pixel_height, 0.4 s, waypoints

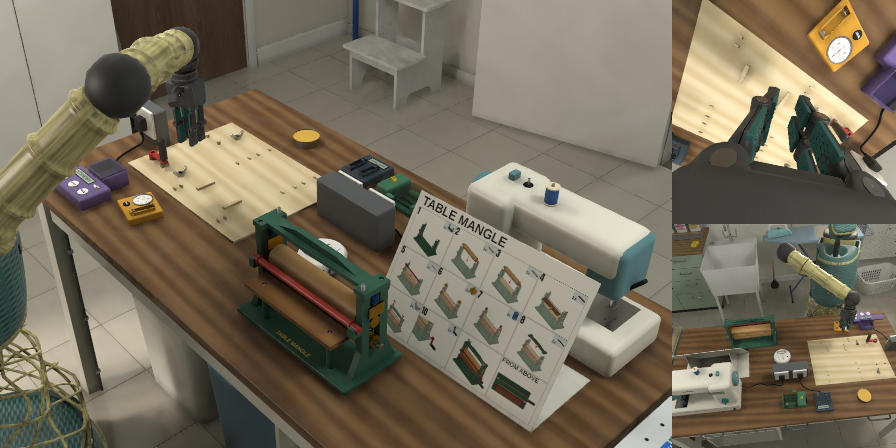R -367 1016 1863, 0 100 -1, -85 1 53, 24. Base. Camera 1204, -1 57 82, 100 1 0

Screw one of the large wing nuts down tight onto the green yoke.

R176131150501523500500
